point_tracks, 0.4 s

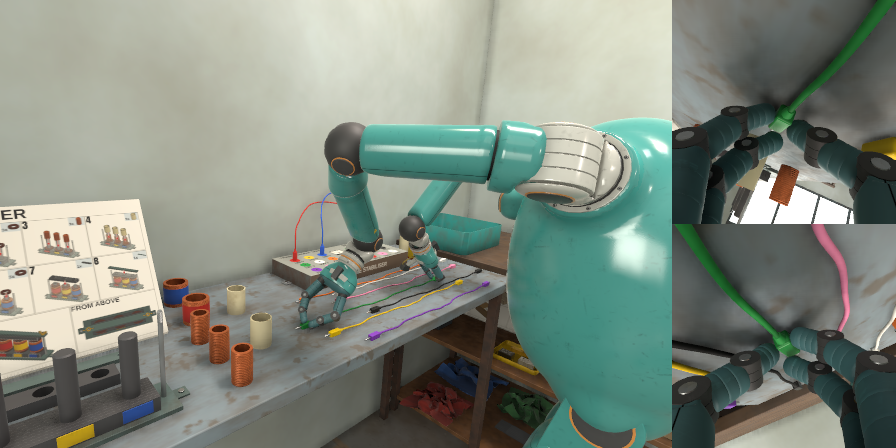R 312 161 1193, 44 63 63, -38 -50 77, 4, tips 0 -12 145, 12 13 147, -12 7 147. L -59 216 857, -58 77 -28, 80 46 -40, 5, tips 0 11 144, 12 -14 147, -12 -8 147. Base. Camera 411, 5 -98 -21
0: (423.4, 252.1, 1.117)
1: (437.1, 276.9, 1.183)
2: (432.5, 272.1, 1.202)
3: (0.000, -0.012, 0.145)
4: (0.012, 0.013, 0.147)
5: (-0.012, 0.007, 0.147)
10: (339.6, 276.0, 0.890)
11: (313.1, 322.2, 0.852)
12: (304.7, 316.1, 0.862)
13: (0.000, 0.011, 0.144)
14: (0.012, -0.014, 0.147)
15: (-0.012, -0.008, 0.147)
base: (0.000, 0.000, 0.000)

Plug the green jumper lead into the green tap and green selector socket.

0: (423.0, 252.3, 1.118)
1: (436.1, 276.7, 1.187)
2: (432.4, 272.8, 1.202)
3: (0.000, 0.022, 0.123)
4: (0.012, -0.019, 0.130)
5: (-0.012, -0.018, 0.131)
10: (338.8, 277.4, 0.891)
11: (311.6, 323.1, 0.855)
12: (304.8, 318.1, 0.863)
13: (0.000, -0.021, 0.123)
14: (0.012, 0.016, 0.130)
15: (-0.012, 0.019, 0.131)
